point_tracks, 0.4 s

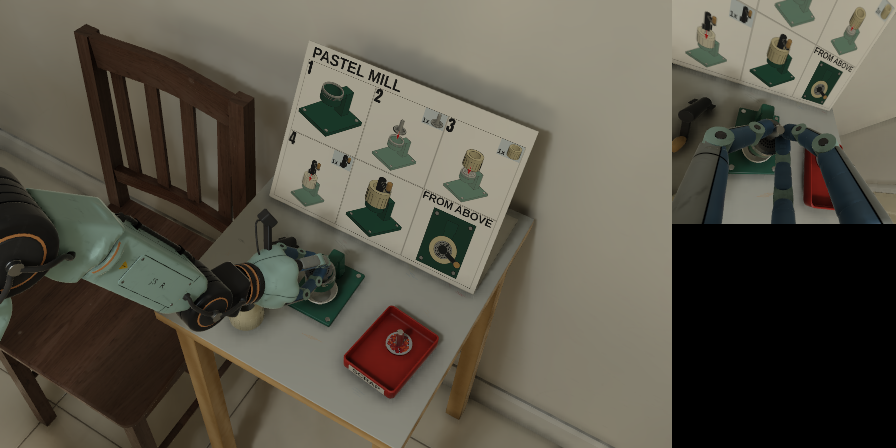R -27 67 1245, 64 -11 76, 67 58 -47, 7, tips 0 -22 146, 6 2 147, -6 2 148. Base. Camera 1128, 0 -62 -79
0: (264.6, 278.0, 1.153)
1: (312.7, 260.4, 1.251)
2: (323.7, 270.6, 1.238)
3: (0.000, -0.022, 0.146)
4: (0.006, 0.002, 0.147)
5: (-0.006, 0.002, 0.148)
base: (0.000, 0.000, 0.000)

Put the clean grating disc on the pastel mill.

0: (270.1, 270.2, 1.151)
1: (315.3, 261.6, 1.253)
2: (323.7, 269.2, 1.243)
3: (0.000, -0.018, 0.145)
4: (-0.004, -0.002, 0.142)
5: (0.004, -0.002, 0.143)
